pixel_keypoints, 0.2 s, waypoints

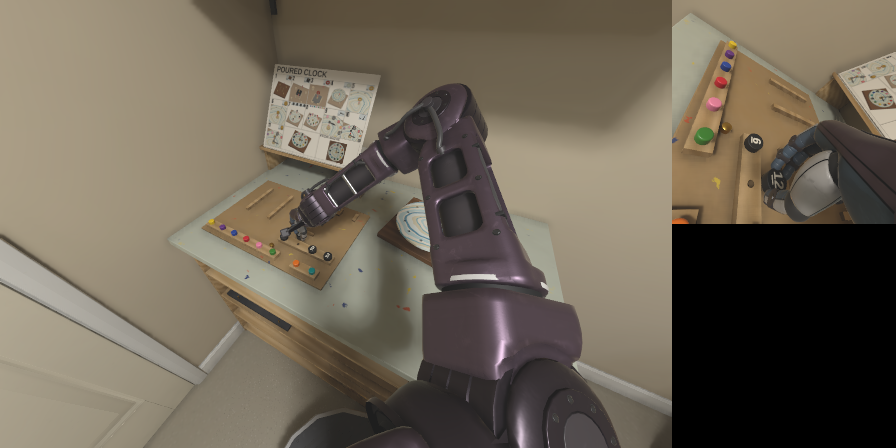R -103 27 648, -4 68 73, -50 -65 58, 17, tips 13 23 104, 21 52 105, 6 52 105, -8 35 48, -18 35 43. Base. Head -34 44. Camera 532, 0 -72 -69

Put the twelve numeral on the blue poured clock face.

R478453494480506502477498489t503525491i498488496m499487494r499501499l500501500 B500500500
